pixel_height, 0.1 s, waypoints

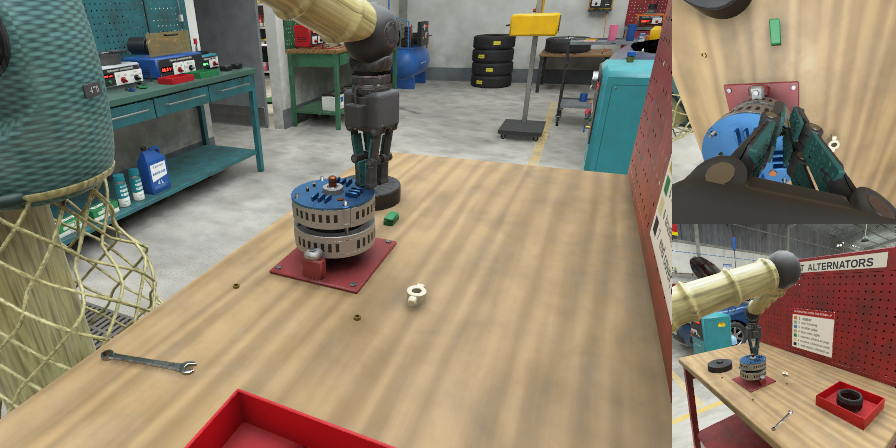R 53 275 785, 0 100 0, 70 0 -72, 10. Camera 424, -2 42 91, 100 4 0

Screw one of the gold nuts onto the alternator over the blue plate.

R373175149500554500497
